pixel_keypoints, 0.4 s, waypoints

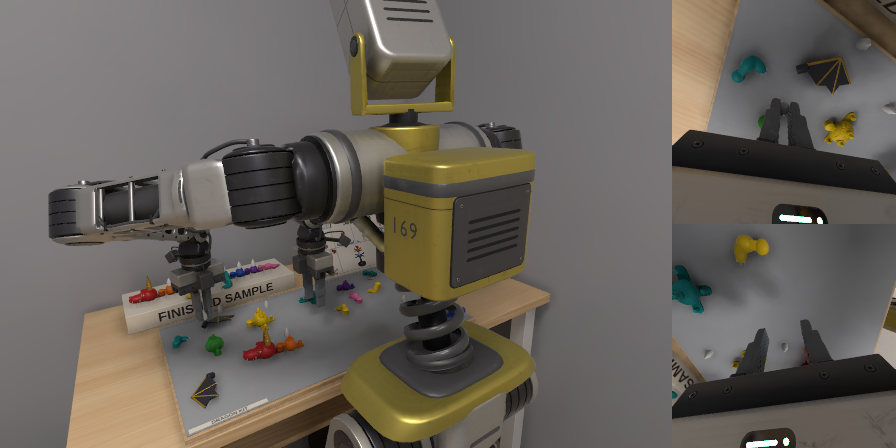R -52 178 923, 4 96 27, 56 20 -80, 43. L -316 213 910, 4 96 27, 70 -22 68, 11. Base. Camera 516, -4 -96 -27

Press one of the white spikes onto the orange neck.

R516520627507579613527587633 L420551439428623438421627445
